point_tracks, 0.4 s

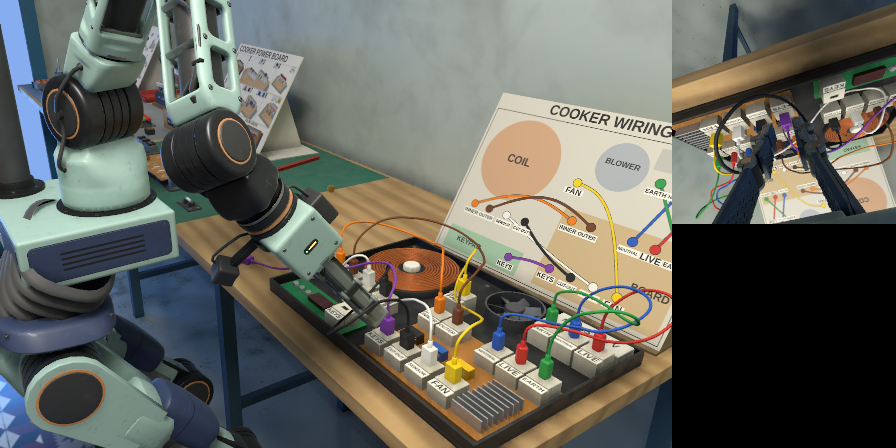R 33 97 738, 55 59 60, -52 -32 79, 25. Base. Camera 1257, 0 -93 -38
0: (305.6, 247.0, 0.666)
1: (372.6, 310.7, 0.720)
2: (352.2, 294.9, 0.756)
base: (0.000, 0.000, 0.000)

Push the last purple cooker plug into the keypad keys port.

0: (269.7, 192.6, 0.645)
1: (330.8, 275.9, 0.691)
2: (318.5, 257.2, 0.728)
